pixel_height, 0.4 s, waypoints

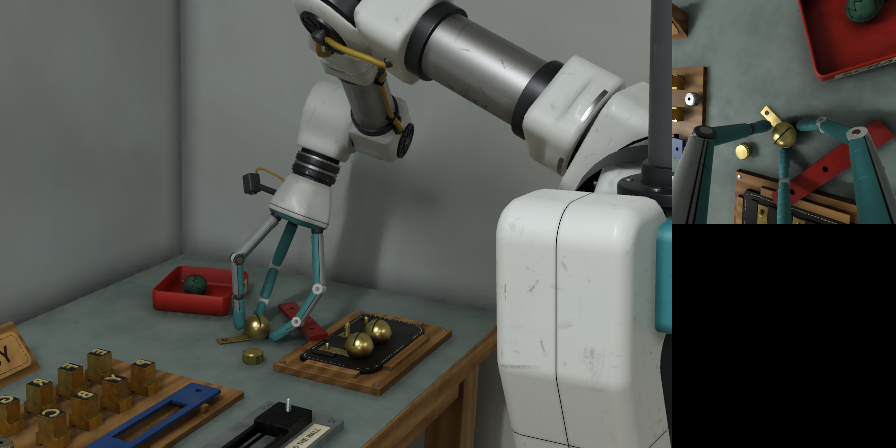R -87 517 1350, -32 92 -21, 76 39 52, 40, tips 0 -27 199, 23 13 200, -23 13 199. Base. Camera 534, 1 27 96, 100 -3 0

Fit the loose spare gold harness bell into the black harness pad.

R257324018500500500488t500506500i494496500m505497500 B500500500
